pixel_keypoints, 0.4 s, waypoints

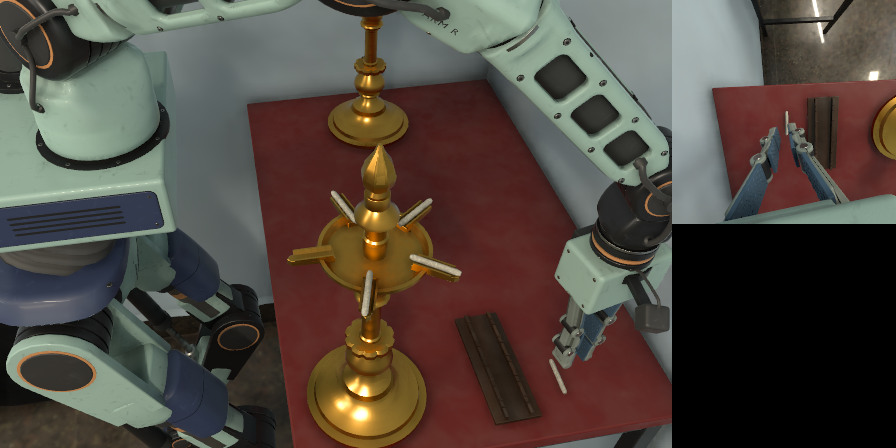R 292 151 802, 0 70 71, -92 27 -27, 16. Base. Camera 1466, 0 -70 -71

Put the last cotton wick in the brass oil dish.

R760603517747691511719696519 B500500500
